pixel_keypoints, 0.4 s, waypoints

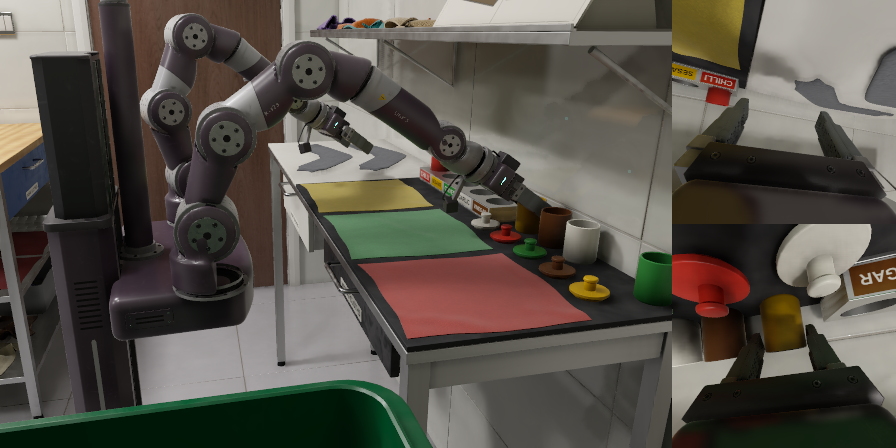R 368 -37 1099, 81 48 33, -20 -30 93, 59. L 53 -207 1519, 72 43 55, -48 -27 83, 94. Base. Camera 1208, 0 -95 -31

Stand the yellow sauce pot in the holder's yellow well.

R649421500706479501684462501 L486344500 B500500500
